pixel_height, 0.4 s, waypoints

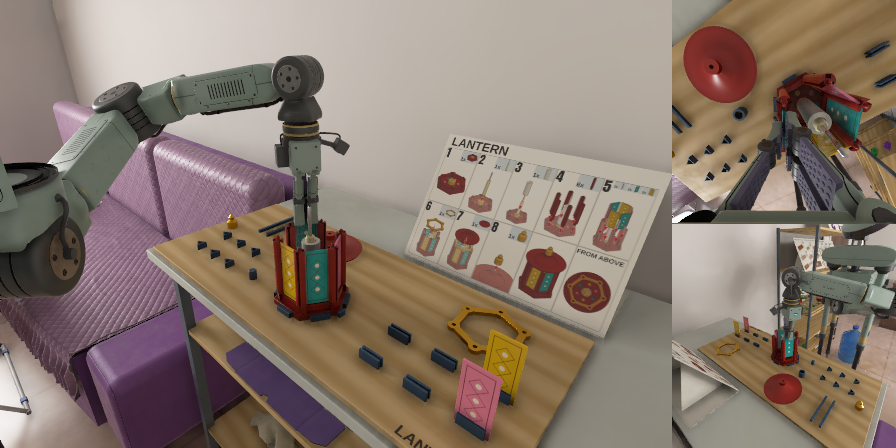R -58 312 695, 1 100 -3, 25 -3 -97, 2. Base. Camera 480, 0 43 90, 100 0 0

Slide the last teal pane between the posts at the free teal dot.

R304214168501501501498 B499500500
